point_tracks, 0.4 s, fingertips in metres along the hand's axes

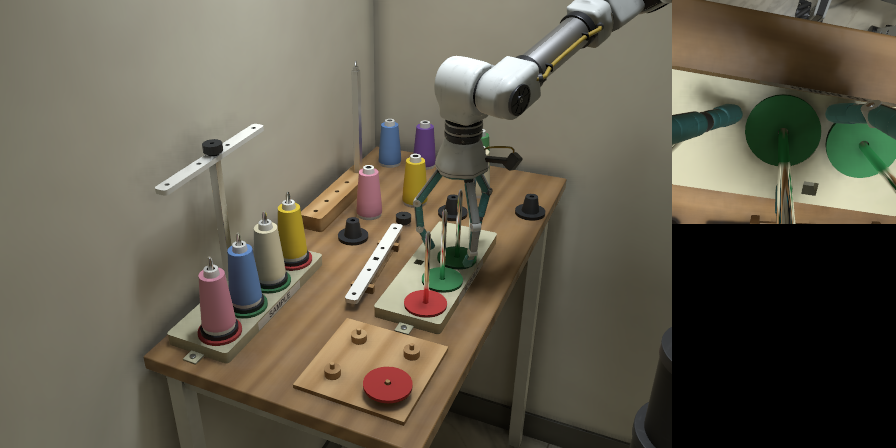R 210 39 1261, 4 87 49, -74 36 -57, 77, tips 0 -45 199, 39 23 199, -39 23 200. Base. Camera 714, -4 -87 -50
0: (459.7, 183.4, 1.202)
1: (474.2, 235.3, 1.289)
2: (438.0, 256.5, 1.233)
3 thumb: (0.000, -0.045, 0.199)
4 index: (0.039, 0.023, 0.199)
5 middle: (-0.039, 0.023, 0.200)
base: (0.000, 0.000, 0.000)

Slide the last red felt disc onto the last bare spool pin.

0: (462.7, 123.3, 1.148)
1: (477.7, 181.6, 1.235)
2: (439.8, 201.4, 1.180)
